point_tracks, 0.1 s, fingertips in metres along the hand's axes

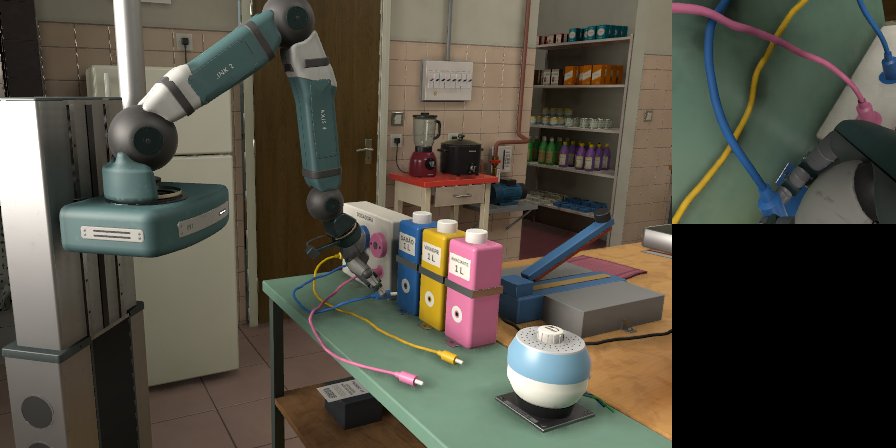R 98 148 1250, 62 76 -20, 3 23 97, 3, tips 15 35 124, 15 62 125, 7 45 63. Base. Camera 488, 1 -98 -22
0: (345.6, 248.9, 1.273)
1: (380.6, 291.0, 1.238)
2: (380.1, 292.2, 1.261)
3 thumb: (0.015, 0.035, 0.124)
4 index: (0.015, 0.062, 0.125)
5 middle: (0.007, 0.045, 0.063)
base: (0.000, 0.000, 0.000)

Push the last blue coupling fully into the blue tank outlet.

0: (341.9, 245.7, 1.296)
1: (379.8, 284.1, 1.269)
2: (377.9, 286.2, 1.288)
3 thumb: (0.018, 0.059, 0.113)
4 index: (0.020, 0.037, 0.114)
